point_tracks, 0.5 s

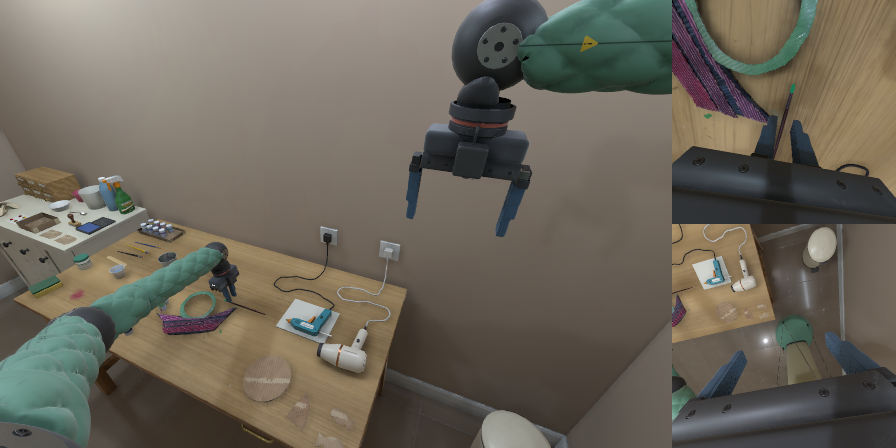R 169 -10 417, 0 85 53, 92 21 -33, 110. L -419 288 1174, 10 86 49, 37 -49 79, 20. Camera 917, 0 -85 -53
0: (474.9, 130.4, 0.354)
1: (407.8, 207.4, 0.439)
2: (504.5, 225.7, 0.396)
10: (221.4, 271.6, 1.115)
11: (233.3, 291.7, 1.190)
12: (226.8, 298.6, 1.158)

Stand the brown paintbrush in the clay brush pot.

0: (474.8, 130.5, 0.354)
1: (407.8, 207.4, 0.439)
2: (504.4, 225.7, 0.396)
10: (223.2, 278.0, 1.133)
11: (234.8, 297.4, 1.208)
12: (228.4, 304.3, 1.177)
